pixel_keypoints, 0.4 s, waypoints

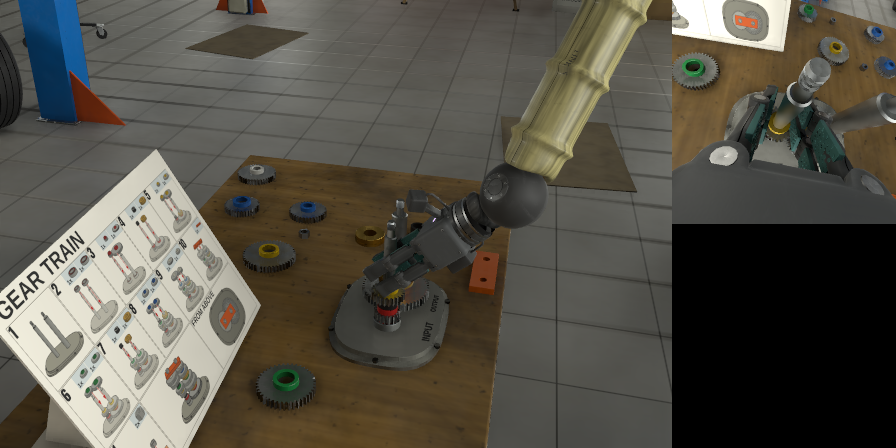R 75 71 1077, -67 47 57, 40 -43 81, 28. Base. Camera 688, 1 -88 -48

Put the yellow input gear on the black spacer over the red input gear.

R610516501541590492558554511
